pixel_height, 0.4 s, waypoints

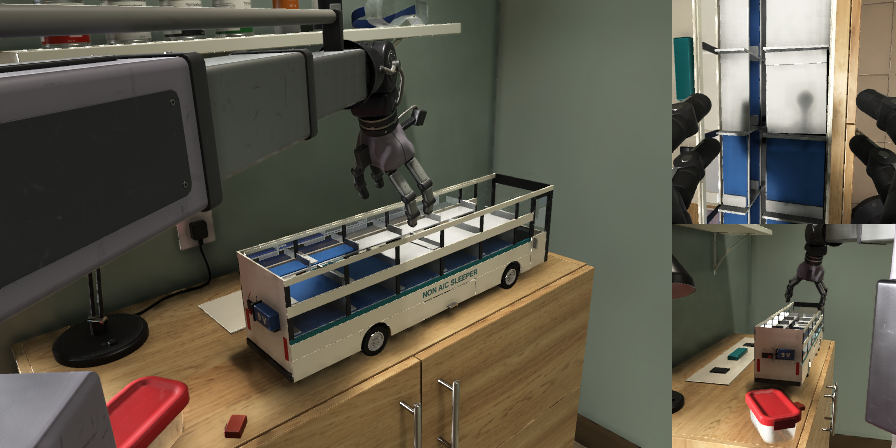R 84 282 883, 17 91 37, 62 19 -76, 99, tips 18 -58 147, 18 58 147, -18 58 147, -18 -58 147. Camera 539, -2 34 94, 100 5 0

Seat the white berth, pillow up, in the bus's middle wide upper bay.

R391189278519499496500t500500500i500500500m500500500r500500500
